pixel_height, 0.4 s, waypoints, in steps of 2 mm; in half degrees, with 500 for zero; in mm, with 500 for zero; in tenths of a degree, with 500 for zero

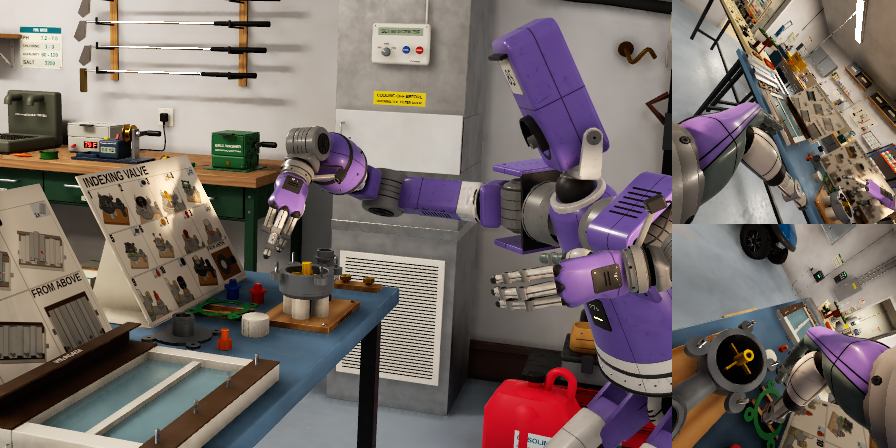R -99 359 1655, -32 95 -3, -2 -4 -100, 69, tips 16 -4 125, 20 42 118, 4 118 123, -10 40 66. L 277 292 1249, -67 18 72, 70 -17 70, 96, tips 15 12 123, 21 -106 124, 4 -106 125, -13 -107 122. Base. Camera 1373, 1 18 98, 100 -3 0

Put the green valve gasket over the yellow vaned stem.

R231283470499521469498t500500500i500494493m500500500r500500500 L523270541500500500500
